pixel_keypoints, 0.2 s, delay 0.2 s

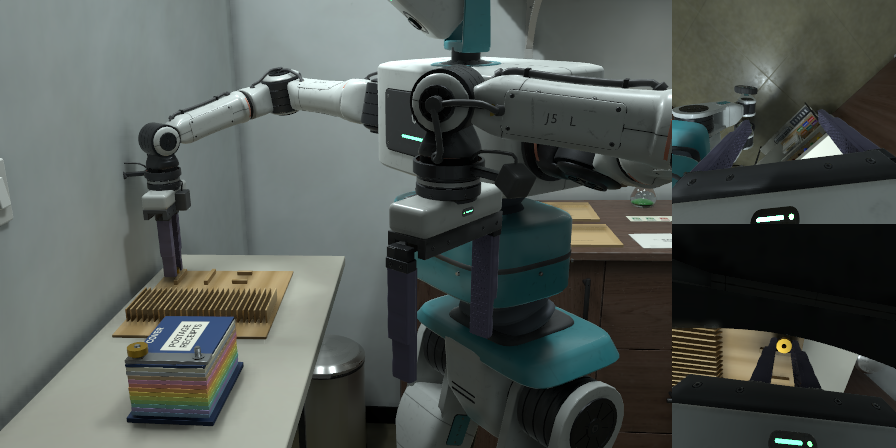R -326 87 1398, 3 96 29, 9 -30 95, 26. L 116 128 740, 3 96 29, -71 22 -67, 122. Base. Camera 505, -3 -96 -29

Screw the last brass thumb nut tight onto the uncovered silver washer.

R330454469337547472336537468 L609518500 B500500500
